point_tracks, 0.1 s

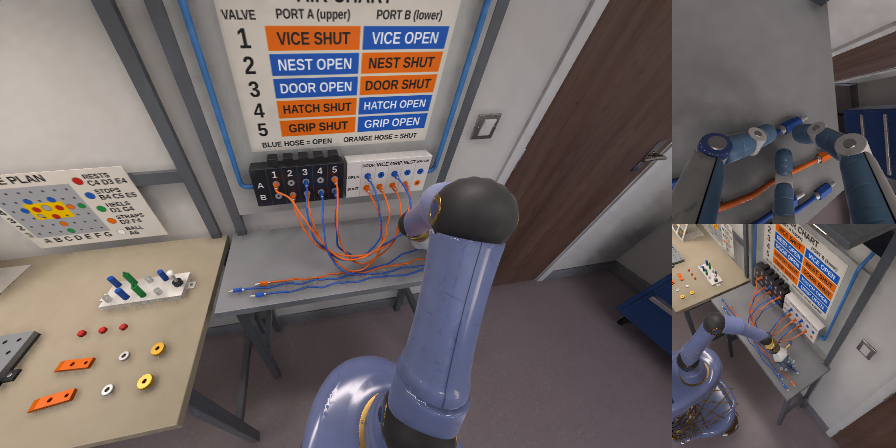R 338 67 814, 52 26 81, 84 2 -55, 20, tips 0 -17 147, 16 9 146, -16 9 147. Base. Head -10 41. Camera 617, 0 -75 -66
0: (421.2, 234.0, 0.717)
1: (422.4, 241.0, 0.825)
2: (434.0, 241.7, 0.803)
3: (0.000, -0.017, 0.147)
4: (0.016, 0.009, 0.146)
5: (-0.016, 0.009, 0.147)
base: (0.000, 0.000, 0.000)
head: (-0.176, 0.717)

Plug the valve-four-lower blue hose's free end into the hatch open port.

0: (421.1, 234.8, 0.730)
1: (422.6, 241.7, 0.837)
2: (433.9, 242.5, 0.816)
5: (-0.015, 0.009, 0.147)
